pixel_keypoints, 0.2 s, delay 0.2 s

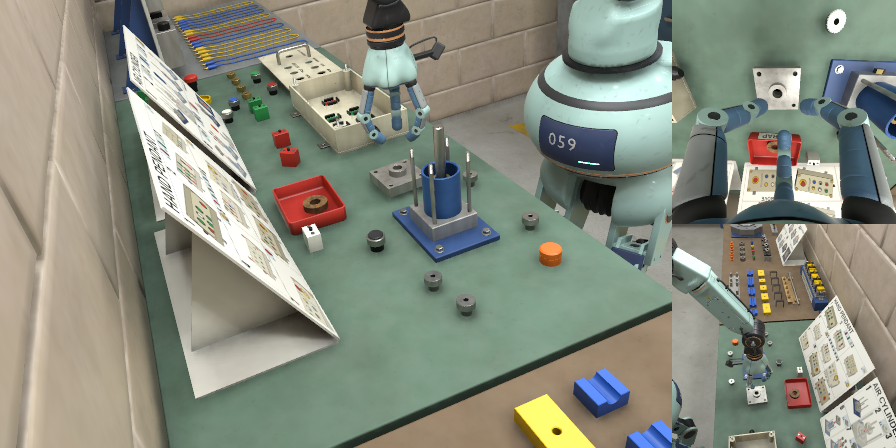R 102 -159 1007, 16 83 54, -12 56 -82, 42, tips 0 -29 147, 25 15 146, -25 15 146. Base. Camera 546, -15 -82 -55

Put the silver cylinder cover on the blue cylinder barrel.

R551288530558372530558399527t500500500i500500500m500500500 B500500500
